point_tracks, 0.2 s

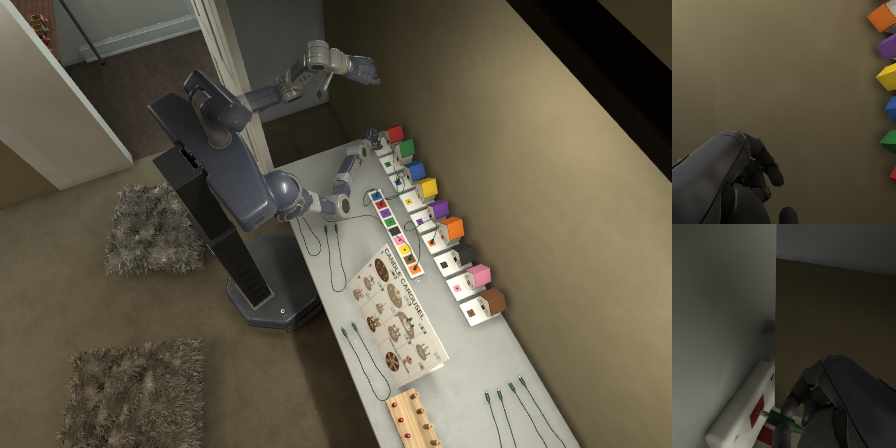R 202 -369 1921, 81 -2 59, -38 -78 50, 1, tips 18 35 106, 19 56 108, 7 45 63, -10 42 56, -22 42 51. L 101 -485 1417, 25 -21 95, -94 -30 18, 12, tips 18 -28 106, 18 -65 107, 7 -44 75, -10 -41 66, -21 -39 59. Base. Camera 1607, -3 -45 -89
0: (359.0, 138.8, 1.850)
1: (380.5, 143.1, 1.916)
2: (378.5, 139.9, 1.926)
3: (0.018, 0.035, 0.106)
4: (0.019, 0.056, 0.108)
5: (0.007, 0.045, 0.063)
6: (-0.010, 0.042, 0.056)
7: (-0.022, 0.042, 0.051)
10: (358.1, 73.4, 1.304)
11: (360.8, 76.8, 1.420)
12: (369.8, 79.1, 1.414)
13: (0.018, -0.028, 0.106)
14: (0.018, -0.065, 0.107)
15: (0.007, -0.044, 0.075)
16: (-0.010, -0.041, 0.066)
17: (-0.021, -0.039, 0.059)
base: (0.000, 0.000, 0.000)

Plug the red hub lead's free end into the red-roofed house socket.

0: (359.2, 138.8, 1.852)
1: (380.7, 143.0, 1.917)
2: (378.7, 140.0, 1.928)
3: (0.018, 0.041, 0.103)
4: (0.020, 0.050, 0.104)
6: (-0.010, 0.043, 0.056)
7: (-0.021, 0.041, 0.052)
10: (358.2, 73.4, 1.304)
11: (360.7, 76.8, 1.420)
12: (369.9, 79.1, 1.414)
13: (0.018, -0.027, 0.106)
15: (0.007, -0.044, 0.074)
16: (-0.011, -0.040, 0.066)
17: (-0.022, -0.039, 0.060)
